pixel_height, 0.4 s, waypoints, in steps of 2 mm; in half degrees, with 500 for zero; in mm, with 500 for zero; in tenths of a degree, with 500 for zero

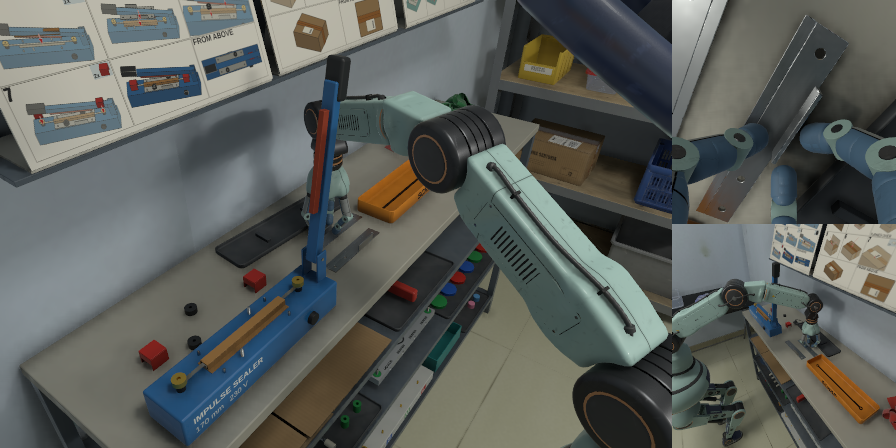R -8 631 915, 0 100 -1, -81 1 59, 25, tips 0 -20 146, 18 10 146, -18 10 146. Base. Camera 1489, 1 57 82, 100 -1 0

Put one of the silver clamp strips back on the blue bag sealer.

R327224429500499501488t500508500i494497500m506497500 B500500500
